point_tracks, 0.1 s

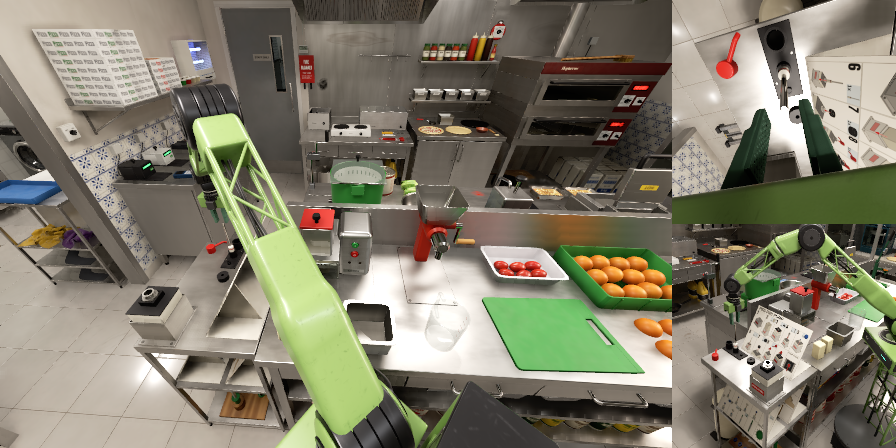R -499 -9 1107, 0 80 60, 100 3 -5, 32. Camera 871, 0 -80 -60
0: (213.3, 197.3, 1.036)
1: (215.5, 220.7, 1.109)
2: (227.1, 221.0, 1.106)

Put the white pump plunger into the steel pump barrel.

0: (215.1, 202.1, 1.051)
1: (217.1, 224.9, 1.124)
2: (228.6, 225.2, 1.121)
